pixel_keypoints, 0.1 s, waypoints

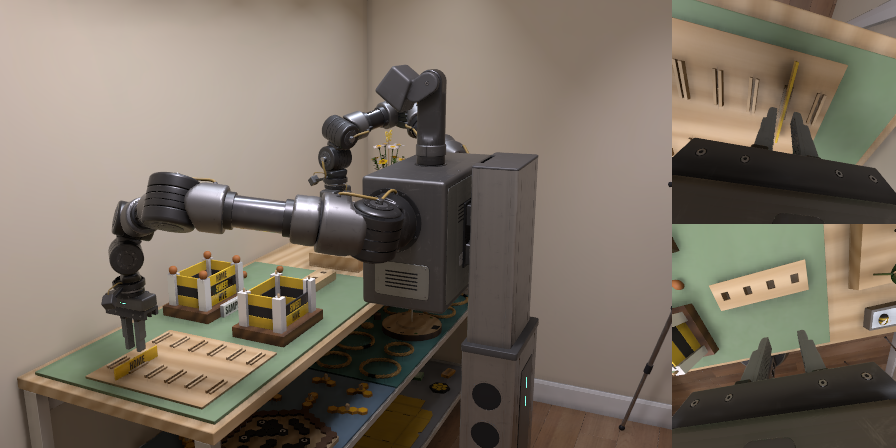R 1 13 2074, 2 97 25, 46 -23 86, 37. L -448 268 1594, 2 97 26, -89 -10 44, 21. Base. Camera 727, -2 -97 -25

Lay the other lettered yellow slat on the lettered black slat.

R499445500495509500504502500 L295603500293676500307681500 B500500500
